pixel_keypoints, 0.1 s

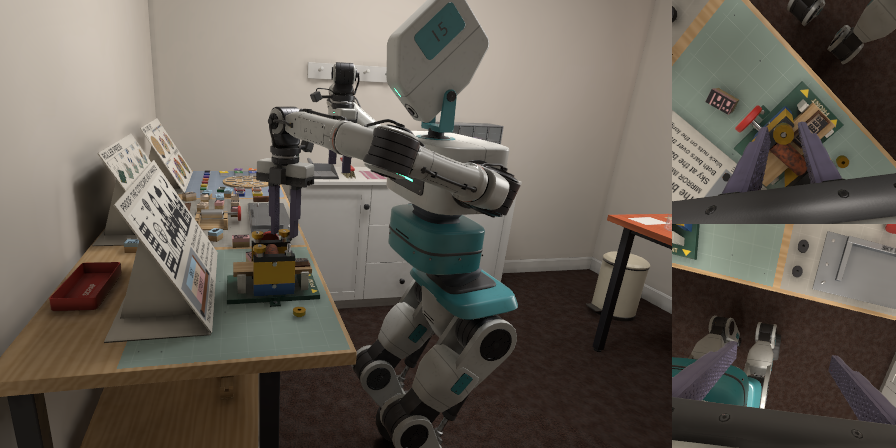R 9 -179 1347, -5 95 31, -29 -31 90, 128. L -124 15 1078, -5 95 31, 91 17 -37, 40. Base. Camera 1327, 5 -95 -31

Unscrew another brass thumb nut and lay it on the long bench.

R504349500 L449435500455513490442503511
